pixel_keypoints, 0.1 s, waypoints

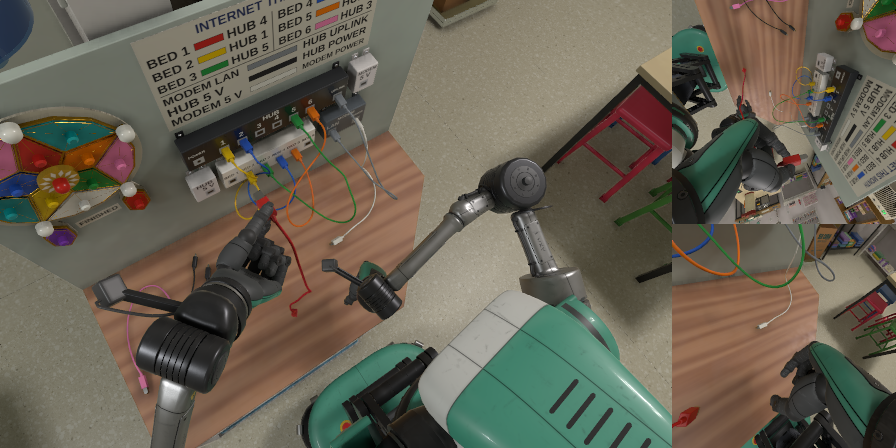R 36 152 967, -35 53 77, 39 -67 64, 17, tips 15 24 125, 15 70 126, 7 43 74, -10 40 66, -21 39 60. L -91 -10 567, 37 -84 40, 10 -39 -91, 2, tips 16 -34 124, 16 -57 125, 7 -45 63, -10 -43 55, -22 -42 51. Base. Camera 1099, 9 -39 -92

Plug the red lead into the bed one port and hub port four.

R513624495484644508487615500t500500500i500500500m500500500r500499499l500500500 L388612499430484504431492497t502488496i501512496m500500500r500500500l501501501 B500500500
